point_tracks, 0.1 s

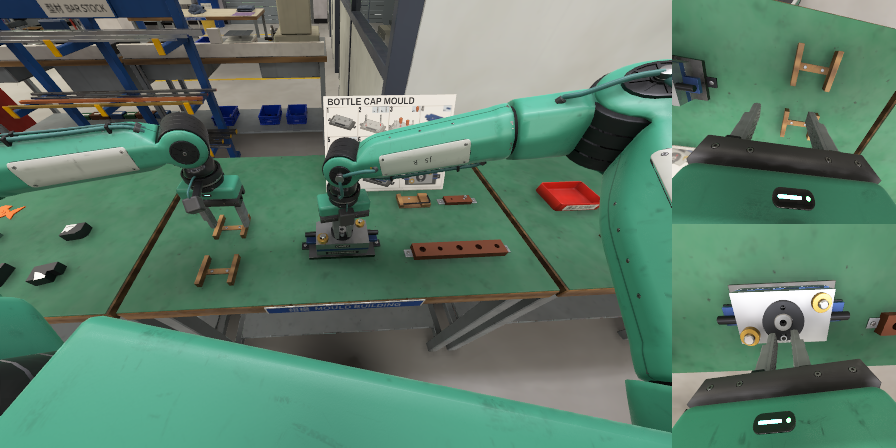R 17 21 575, 1 65 76, 98 -15 12, 20. L -255 -5 536, -1 65 76, -100 3 -3, 67. Camera 544, 0 -64 -77
0: (342.3, 196.9, 0.483)
1: (333.9, 232.5, 0.572)
2: (349.3, 230.0, 0.577)
10: (206.6, 181.1, 0.444)
11: (209.7, 221.3, 0.534)
12: (246.7, 220.2, 0.537)

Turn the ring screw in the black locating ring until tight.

0: (342.7, 196.9, 0.483)
1: (335.7, 235.3, 0.566)
2: (347.5, 227.3, 0.583)
10: (206.5, 181.1, 0.444)
11: (209.6, 221.3, 0.534)
12: (246.6, 220.2, 0.537)
